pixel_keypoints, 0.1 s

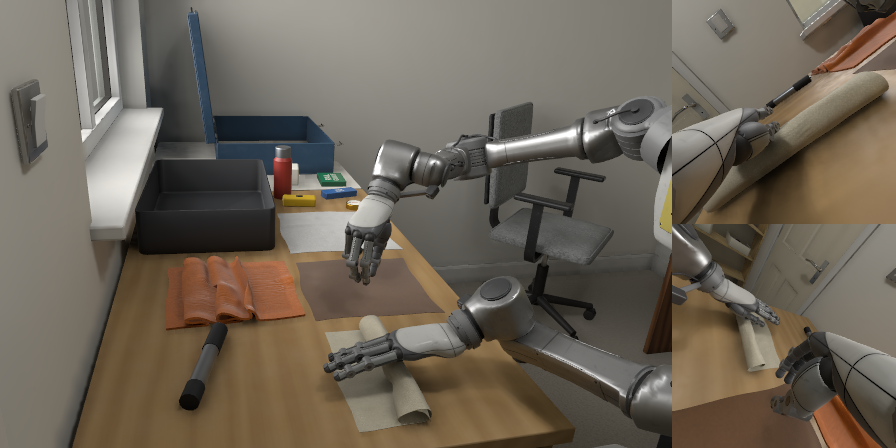R 60 95 1058, -9 95 29, -52 20 -83, 26, tips 15 29 134, 26 71 135, 7 72 135, -11 43 71. L 82 269 893, -40 88 26, 90 31 32, 41, tips 30 -103 102, 29 -155 105, 5 -166 110, -19 -157 105. Base. Camera 551, 5 -93 -36

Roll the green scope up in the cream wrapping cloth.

R537483500535568498525577502t500500500i500500500m500500500r500500500 L577656499562754500527741498t500501500m500500500r500501500 B500500500
